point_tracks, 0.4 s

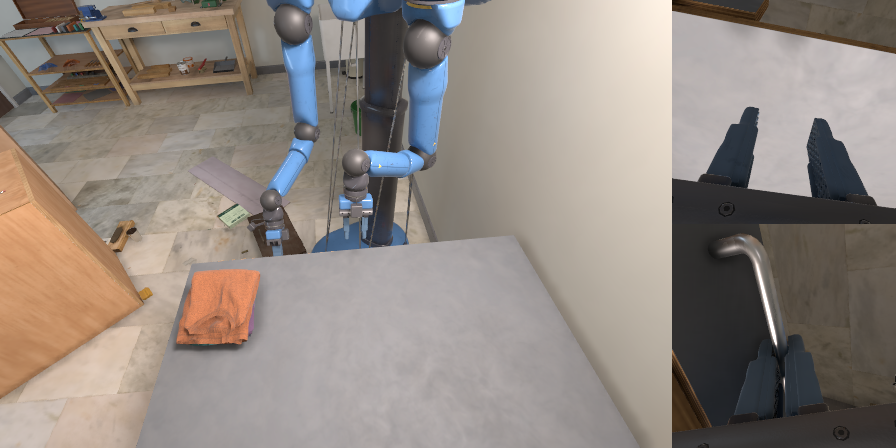R -209 134 1145, 9 97 23, -1 -23 97, 10. L 59 29 956, 2 87 49, 100 -3 1, 42. Base. Camera 1643, -6 -68 -73
0: (273.8, 227.8, 1.118)
1: (277.4, 260.8, 1.131)
2: (278.8, 258.1, 1.160)
10: (354.5, 196.5, 0.897)
11: (364.3, 232.1, 0.956)
12: (344.0, 232.7, 0.955)
base: (0.000, 0.000, 0.000)

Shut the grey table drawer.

0: (274.6, 229.6, 1.116)
1: (278.1, 262.3, 1.132)
2: (279.2, 260.5, 1.152)
10: (354.6, 196.7, 0.897)
11: (364.4, 232.2, 0.956)
12: (344.2, 232.9, 0.955)
